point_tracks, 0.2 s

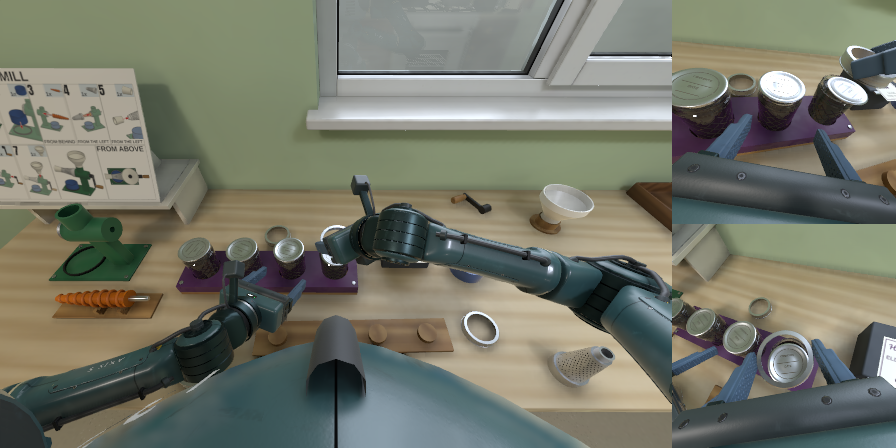R 4 29 522, -38 6 92, 84 -40 37, 72. L -116 117 538, 29 -26 92, 94 25 -23, 83. Base. Head 0 47. Camera 563, 0 -68 -73
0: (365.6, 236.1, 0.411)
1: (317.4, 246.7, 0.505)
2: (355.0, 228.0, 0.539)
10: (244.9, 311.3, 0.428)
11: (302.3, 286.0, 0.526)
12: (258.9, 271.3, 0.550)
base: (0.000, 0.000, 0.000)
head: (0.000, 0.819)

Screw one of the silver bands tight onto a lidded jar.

0: (365.5, 236.2, 0.412)
1: (319.5, 245.7, 0.507)
2: (353.0, 229.0, 0.538)
10: (244.9, 311.4, 0.428)
11: (302.3, 286.1, 0.526)
12: (258.9, 271.4, 0.550)
head: (0.002, 0.818)
